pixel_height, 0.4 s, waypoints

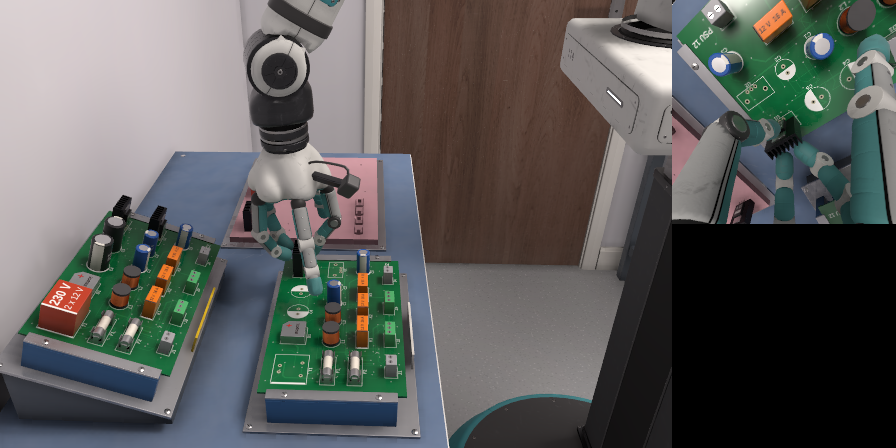R -57 451 705, 6 100 0, -100 6 5, 21, tips 0 -20 146, 97 -32 142, 10 15 146, -10 15 146, -93 -30 143. Base. Camera 516, -1 51 86, 100 1 0

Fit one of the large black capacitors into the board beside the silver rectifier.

R291212099500500501509t500496500i513496490m503503501r497504501l482494487 B500500500
